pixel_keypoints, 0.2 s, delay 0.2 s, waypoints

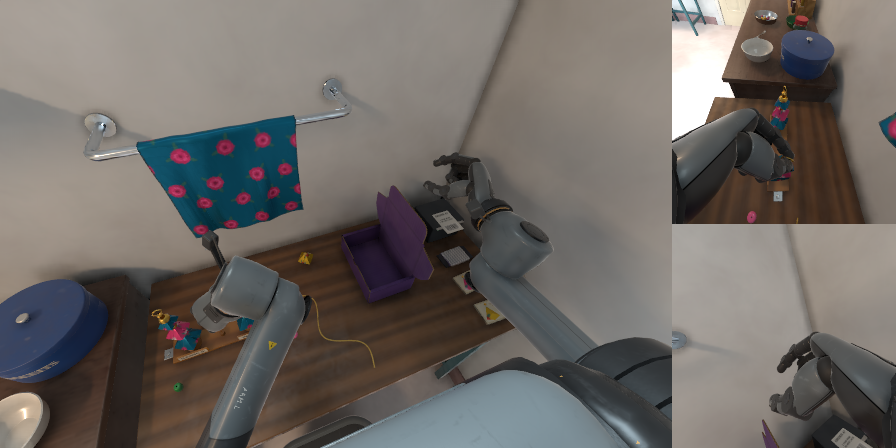R 214 -105 572, -58 -23 78, 54 -83 15, 19, tips 17 22 123, 26 71 125, 6 44 75, -13 41 67. L -228 144 560, -6 0 100, 74 -67 4, 0, tips 14 -40 123, 24 -50 123, 6 -45 63, -14 -43 56. Base. Camera 1492, 0 -66 -75

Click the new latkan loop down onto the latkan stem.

R657435499593439499604413500t500500500i500500500m500500500r500500500 L365629502396593502385609501t503517499i502479501m500500506r500501505 B500500500
